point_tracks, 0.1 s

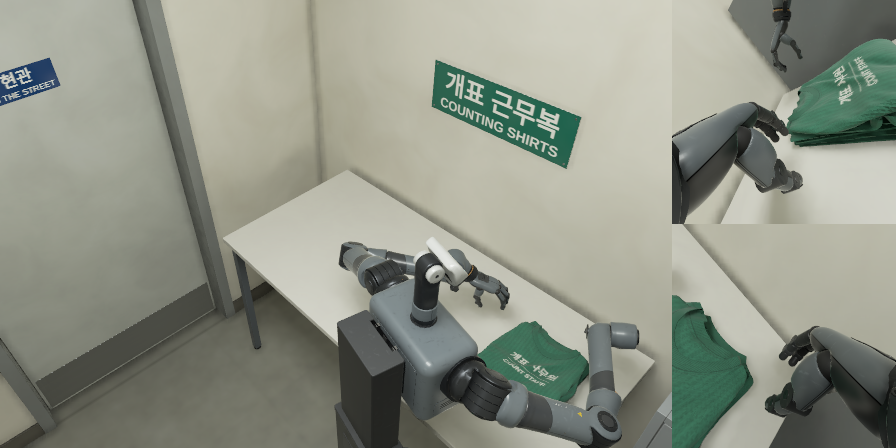R 865 402 1788, 1 76 65, 52 -56 65, 60, tips 17 8 124, 27 84 125, 6 85 125, -16 85 121. L 554 286 1985, 27 77 58, -92 4 38, 60, tips 17 -8 124, 27 -85 125, 6 -85 124, -16 -85 121. Base. Camera 1668, -4 -75 -65
0: (615.7, 324.1, 1.710)
1: (601.4, 357.0, 1.762)
2: (606.5, 339.5, 1.814)
3: (0.017, 0.008, 0.124)
4: (0.027, 0.084, 0.125)
5: (0.006, 0.085, 0.125)
6: (-0.016, 0.085, 0.121)
10: (486.4, 279.2, 1.915)
11: (478.8, 302.9, 2.000)
12: (501.9, 303.4, 1.969)
13: (0.017, -0.008, 0.124)
14: (0.027, -0.085, 0.125)
15: (0.006, -0.085, 0.124)
16: (-0.016, -0.085, 0.121)
base: (0.000, 0.000, 0.000)

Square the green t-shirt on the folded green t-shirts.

0: (615.7, 324.0, 1.710)
1: (601.4, 357.0, 1.762)
2: (606.6, 339.4, 1.814)
4: (0.027, 0.085, 0.125)
6: (-0.017, 0.086, 0.121)
10: (478.9, 281.7, 1.925)
11: (474.1, 306.1, 2.007)
12: (496.5, 307.0, 1.968)
